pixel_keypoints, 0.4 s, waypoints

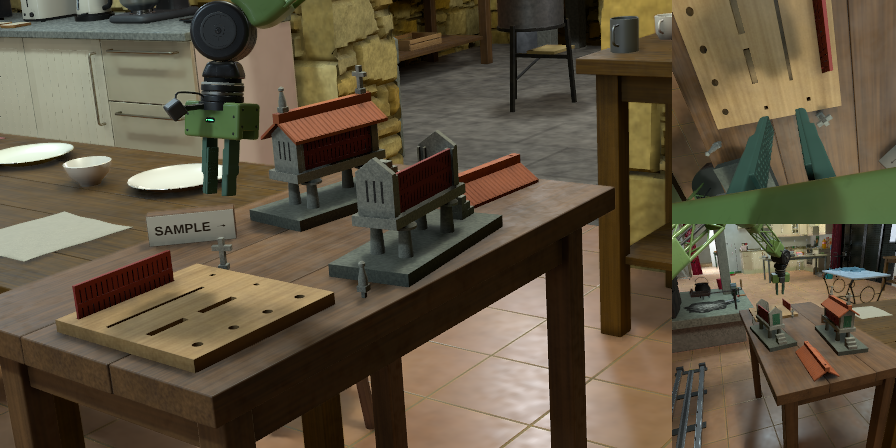R -175 -42 1676, -4 99 12, -78 -11 61, 28. Base. Camera 548, -8 -96 -28

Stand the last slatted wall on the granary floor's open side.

R292414487296538483276531484 B500500500
